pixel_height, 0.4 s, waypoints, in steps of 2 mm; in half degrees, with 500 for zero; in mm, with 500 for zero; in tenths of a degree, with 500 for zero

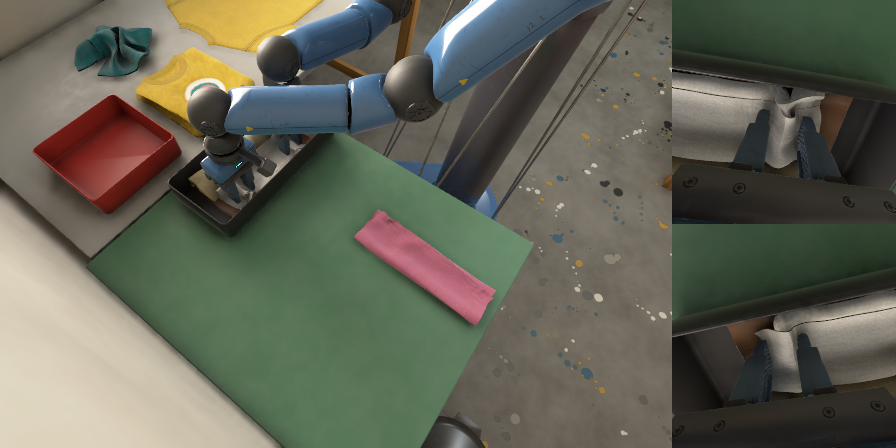R -96 681 566, 0 100 0, -63 0 -78, 29. L -191 682 442, 0 100 -1, -62 0 -78, 32. Base. Camera 1503, 1 88 47, 100 -1 0

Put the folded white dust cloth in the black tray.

R291141410501500500511 L238192409500500500513 B500500500
